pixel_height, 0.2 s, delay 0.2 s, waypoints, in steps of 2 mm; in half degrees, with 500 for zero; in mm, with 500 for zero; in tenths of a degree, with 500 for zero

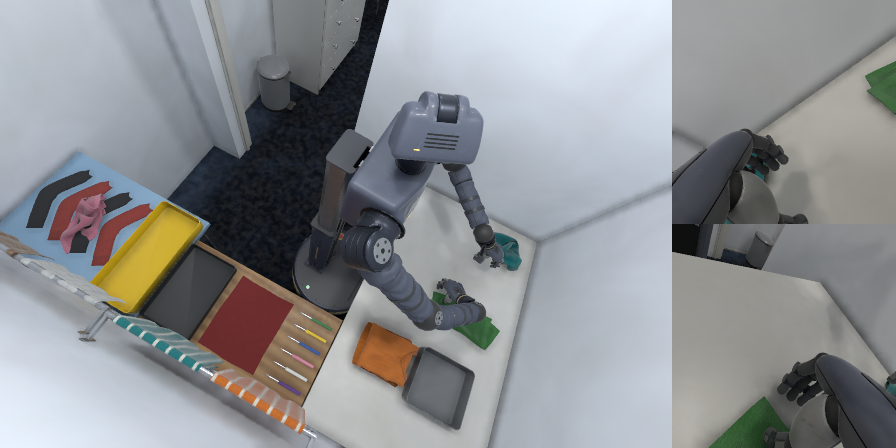R 617 1267 210, 0 100 -3, -10 3 99, 40, tips 15 19 124, 21 74 125, 4 74 126, -12 74 122, -28 77 109. L 801 1198 342, 8 100 -4, -92 8 39, 60, tips 15 -9 124, 21 -84 125, 4 -84 125, -12 -85 121, -27 -87 109. Base. Camera 2085, 11 92 38, 99 -12 0

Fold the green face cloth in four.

R440292408500496500501t500499500i500501500m500500500 L483261444500501500499t500499500i500500500m500501500l500500500 B500500500
